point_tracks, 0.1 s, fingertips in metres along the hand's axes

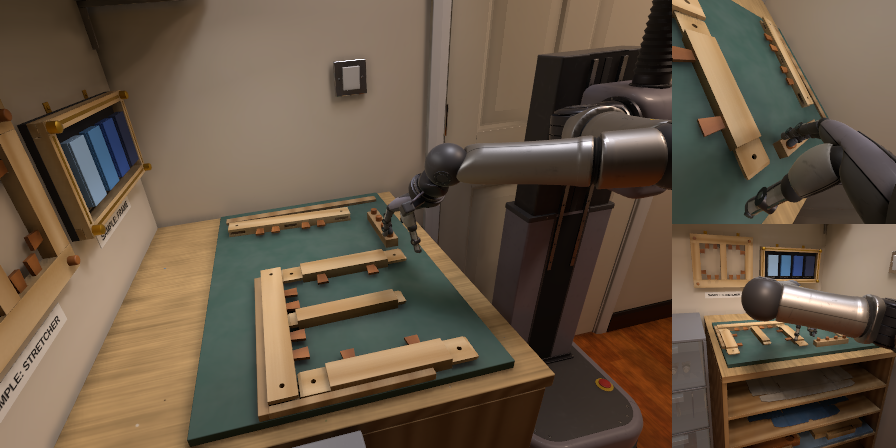R 134 30 752, 9 88 46, -53 -35 77, 78, tips 12 -6 105, 20 84 105, 6 84 106, -8 34 55. Base. Camera 449, -8 -88 -46
0: (400.3, 182.4, 0.697)
1: (417.7, 247.3, 0.714)
2: (385.5, 229.0, 0.790)
3 thumb: (0.012, -0.006, 0.105)
4 index: (0.020, 0.084, 0.105)
5 middle: (0.006, 0.084, 0.106)
6 ring: (-0.008, 0.034, 0.055)
base: (0.000, 0.000, 0.000)

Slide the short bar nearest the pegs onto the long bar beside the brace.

0: (391.1, 179.7, 0.718)
1: (411.5, 240.9, 0.740)
2: (374.7, 226.8, 0.806)
5 middle: (0.006, 0.085, 0.105)
6 ring: (-0.009, 0.034, 0.056)
